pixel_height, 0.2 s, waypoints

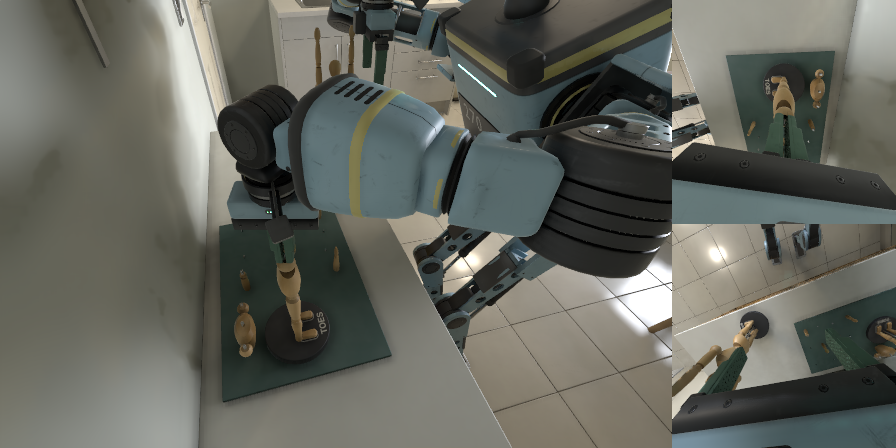R 81 258 762, 0 100 0, 13 0 -99, 110. L -79 376 328, 0 100 1, -100 0 0, 4. Base. Camera 629, 0 69 72, 100 0 0

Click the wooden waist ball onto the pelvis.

R371070371 L283251258500500500511 B500500500
